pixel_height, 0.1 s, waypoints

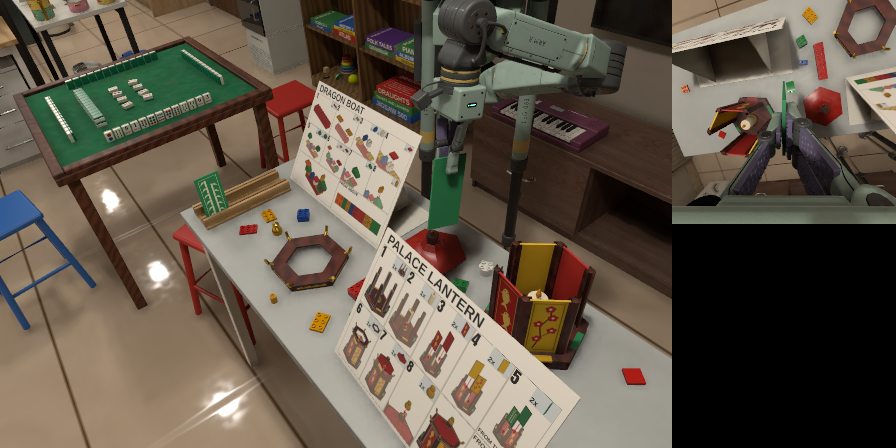R 146 544 774, -10 98 -17, -39 12 91, 3. Base. Camera 891, -7 65 76, 99 11 0

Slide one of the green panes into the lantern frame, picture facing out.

R494176348516460497497 B500499500
